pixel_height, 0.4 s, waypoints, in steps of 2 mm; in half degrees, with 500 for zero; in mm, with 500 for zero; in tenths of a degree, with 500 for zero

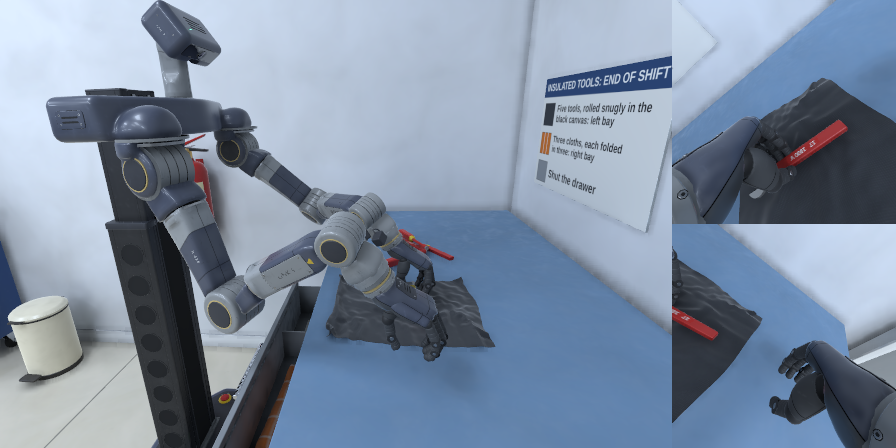R 117 390 532, 1 100 7, 99 0 -11, 36, tips 15 21 124, 21 72 125, 4 72 125, -13 72 122, -27 75 109. L 175 430 774, -1 100 -5, -99 0 11, 14, tips 16 -31 125, 20 -60 126, 4 -60 125, -13 -59 121, -27 -57 109. Base. Camera 1282, -1 30 95, 100 4 0

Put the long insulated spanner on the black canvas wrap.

R410342446500500500501t500501500i500500500m500500500r500500500l500500500 L414299420500502500486t500483495i500511496m500505498r500501500l500499500 B500500500
